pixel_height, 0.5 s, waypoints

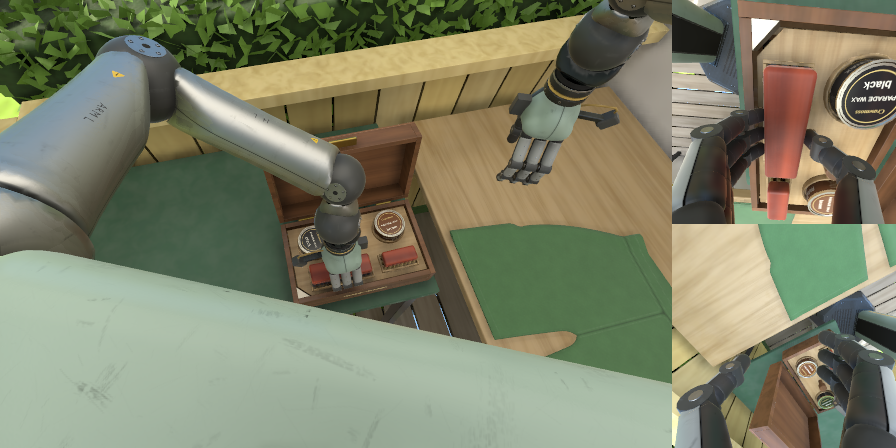R 336 496 384, 0 100 -1, -20 -1 -98, 78, tips 0 -49 145, 23 47 147, 0 47 147, -23 47 147. L 13 707 235, 5 100 -1, -23 2 97, 40, tips 0 30 145, 23 -28 146, 0 -28 146, -23 -28 146. Base. Head 12 64. Camera 797, 0 90 44, 100 0 0

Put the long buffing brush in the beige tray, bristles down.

R496140307500496500500t500500500i500500500m500500500r500500500 L341267089500499500510t500507500i500494500m500493500r500493500 B500500500 E501500
